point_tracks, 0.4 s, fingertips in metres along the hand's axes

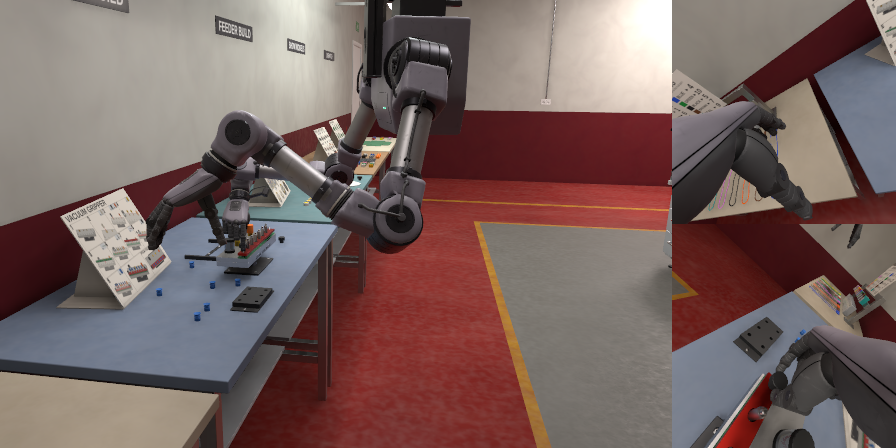R -296 62 1766, -1 97 25, -2 25 -97, 11, tips 14 28 124, 22 64 126, 5 44 74, -11 40 66, -27 37 59. L -270 29 1029, -1 97 24, 100 -1 9, 96, tips 15 12 123, 26 -105 124, 5 -106 125, -16 -106 122, -40 -102 103. Base. Camera 615, 1 -97 -24
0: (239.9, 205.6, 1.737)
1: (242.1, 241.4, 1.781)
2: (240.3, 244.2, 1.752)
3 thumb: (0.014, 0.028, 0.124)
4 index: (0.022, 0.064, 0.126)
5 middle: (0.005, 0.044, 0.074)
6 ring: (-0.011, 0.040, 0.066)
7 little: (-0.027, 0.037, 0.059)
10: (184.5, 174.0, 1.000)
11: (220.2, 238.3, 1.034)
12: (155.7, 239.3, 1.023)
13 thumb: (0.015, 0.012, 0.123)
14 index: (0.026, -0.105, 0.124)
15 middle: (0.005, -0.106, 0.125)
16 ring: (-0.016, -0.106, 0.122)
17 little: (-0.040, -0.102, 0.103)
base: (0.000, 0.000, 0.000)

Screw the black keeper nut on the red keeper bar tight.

0: (240.3, 205.5, 1.740)
1: (244.6, 242.1, 1.775)
2: (238.8, 243.1, 1.764)
3 thumb: (0.017, 0.049, 0.118)
4 index: (0.020, 0.043, 0.118)
5 middle: (0.005, 0.044, 0.069)
6 ring: (-0.011, 0.040, 0.060)
7 little: (-0.027, 0.037, 0.055)
10: (184.6, 174.0, 1.000)
11: (220.3, 238.3, 1.034)
12: (155.8, 239.4, 1.023)
